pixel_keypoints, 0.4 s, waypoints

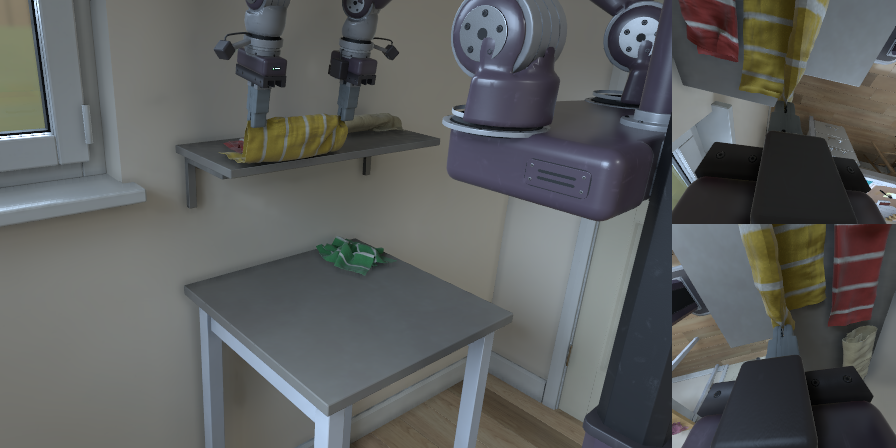R 21 -233 1196, -14 88 45, -62 -43 65, 2. L -149 -196 1059, -15 88 45, 62 43 -65, 2. Base. Camera 1407, 5 -94 -35

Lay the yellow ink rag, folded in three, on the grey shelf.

R517255503511342504506338501 L427253503423352504419348501 B499500500
